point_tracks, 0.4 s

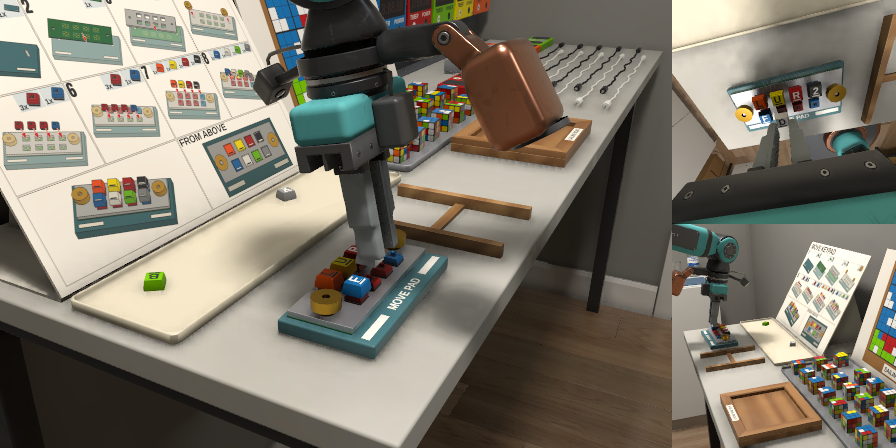R 33 12 541, 19 94 30, 47 -35 81, 15. Camera 293, -1 -92 -40
0: (348.6, 90.8, 0.505)
1: (366.3, 245.9, 0.526)
2: (384.3, 229.9, 0.555)

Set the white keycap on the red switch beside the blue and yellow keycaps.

0: (348.9, 95.5, 0.506)
1: (367.3, 249.4, 0.529)
2: (384.1, 234.2, 0.556)
